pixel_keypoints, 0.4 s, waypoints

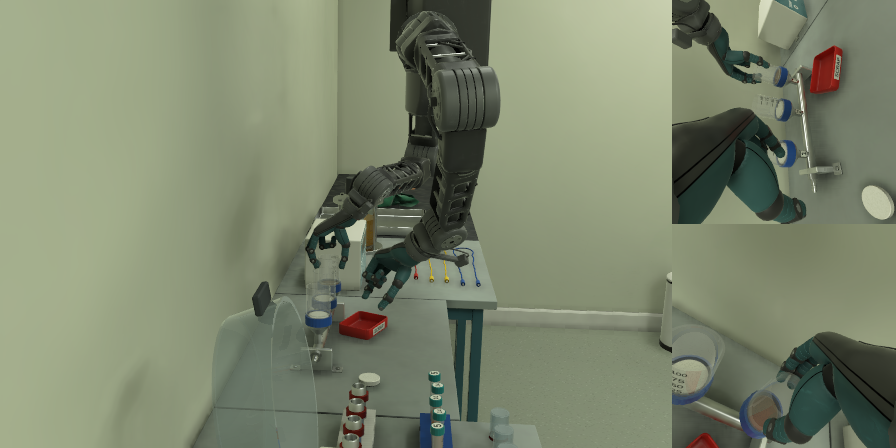R -17 95 1900, 0 97 25, -98 -5 19, 46, tips 16 16 124, 24 76 125, 6 77 125, -10 40 63. L 81 156 1624, -52 85 -4, 41 22 -88, 38, tips 15 -11 125, 15 -83 126, 6 -44 74, -10 -40 66. Base. Camera 718, 1 -97 -24

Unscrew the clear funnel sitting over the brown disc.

R492486500501554511484559489t500527494i499486497m500486496r500501495 L567537500545617499530602502t500500500i500500500m500500500r500500500
